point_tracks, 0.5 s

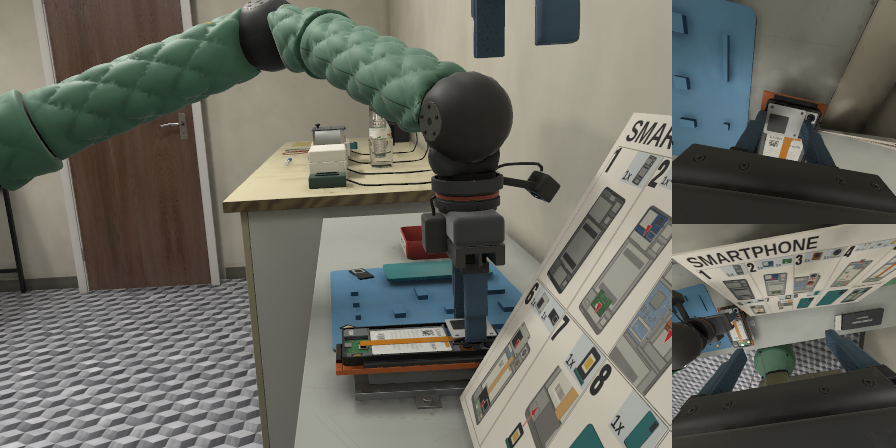R 111 -118 365, 6 97 22, 4 21 -98, 110. L 140 99 625, 7 97 22, -1 22 -98, 48. Camera 1147, -6 -97 -22
0: (517.9, -189.4, 0.339)
1: (486.2, 40.0, 0.428)
2: (559.9, 17.7, 0.301)
10: (466.3, 205.6, 0.599)
11: (475.7, 330.4, 0.591)
12: (461.9, 306.2, 0.658)

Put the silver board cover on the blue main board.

0: (518.9, -188.9, 0.339)
1: (486.7, 40.3, 0.428)
2: (560.6, 18.2, 0.301)
10: (467.1, 207.3, 0.600)
11: (477.4, 335.0, 0.585)
12: (460.5, 305.4, 0.666)
